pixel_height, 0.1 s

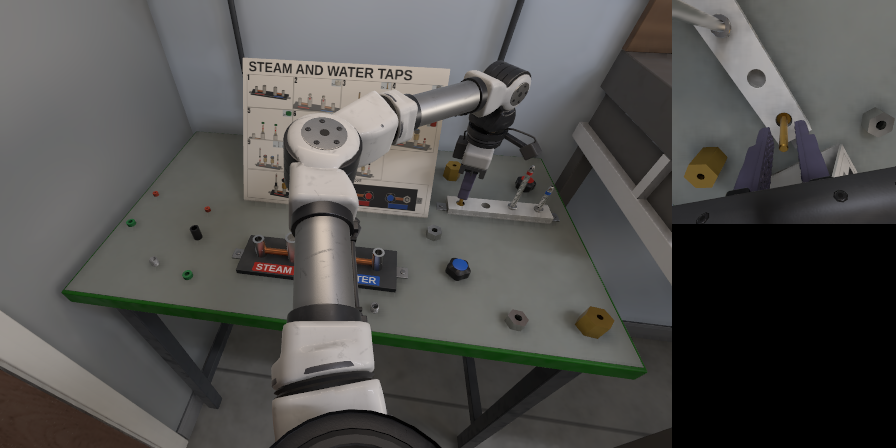R 279 458 549, 0 100 0, -44 0 -90, 23. Base. Head 8 46. Camera 516, 0 72 70, 100 0 0

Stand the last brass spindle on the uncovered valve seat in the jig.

R464188058500500500477 B500500500
